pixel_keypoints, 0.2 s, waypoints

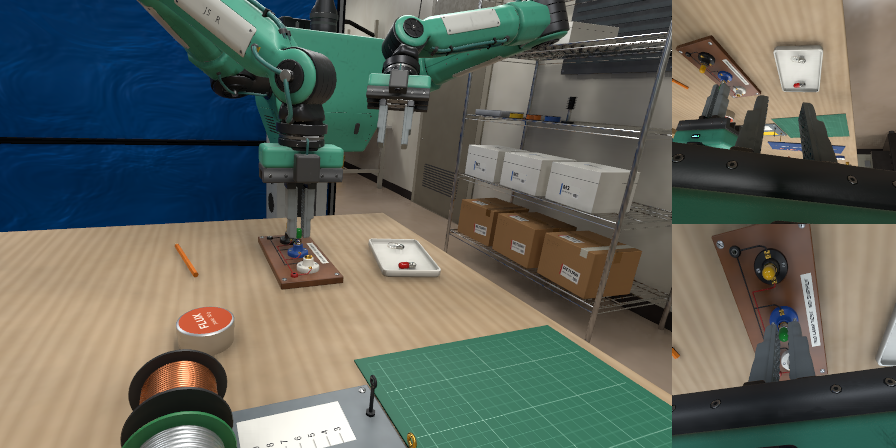R -55 7 600, -6 95 30, 95 -4 31, 9. L 100 -148 721, -14 95 -27, 98 10 -16, 30. Camera 241, 5 -95 -30

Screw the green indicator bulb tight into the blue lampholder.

R465382500454504512471507490 L562287500
